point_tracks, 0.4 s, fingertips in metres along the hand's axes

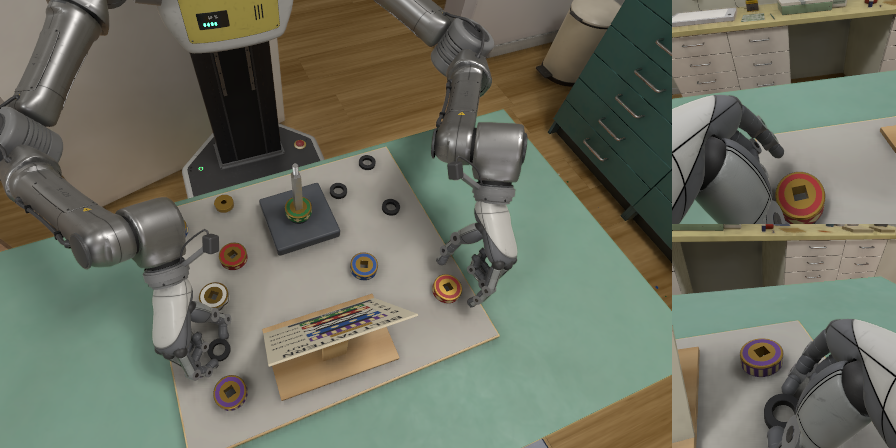R -189 209 718, 46 58 67, -26 81 -52, 20, tips 15 23 122, 18 71 124, 7 47 80, -11 43 71. L 211 95 765, -45 67 59, -50 -74 45, 49, tips 11 -7 134, 16 -96 135, 7 -47 80, -11 -43 71. Base. Camera 1561, 3 -53 -84
0: (166.0, 319.6, 0.638)
1: (223.6, 339.7, 0.729)
2: (213.8, 363.5, 0.708)
3 thumb: (0.015, 0.023, 0.122)
4 index: (0.018, 0.071, 0.124)
5 middle: (0.007, 0.047, 0.080)
6 ring: (-0.011, 0.043, 0.071)
10: (503.4, 232.6, 0.695)
11: (444.4, 262.6, 0.781)
12: (469.2, 294.0, 0.750)
13 thumb: (0.011, -0.007, 0.134)
14 index: (0.016, -0.096, 0.135)
15 middle: (0.007, -0.047, 0.080)
16 ring: (-0.011, -0.043, 0.071)
base: (0.000, 0.000, 0.000)

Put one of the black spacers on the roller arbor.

0: (165.2, 303.5, 0.622)
1: (222.7, 330.3, 0.709)
2: (216.8, 344.9, 0.696)
3 thumb: (0.015, 0.027, 0.121)
4 index: (0.018, 0.066, 0.121)
5 middle: (0.007, 0.047, 0.076)
6 ring: (-0.011, 0.043, 0.067)
10: (503.5, 232.7, 0.695)
11: (444.4, 262.6, 0.781)
12: (469.3, 294.1, 0.750)
13 thumb: (0.011, -0.007, 0.133)
16 ring: (-0.011, -0.044, 0.071)
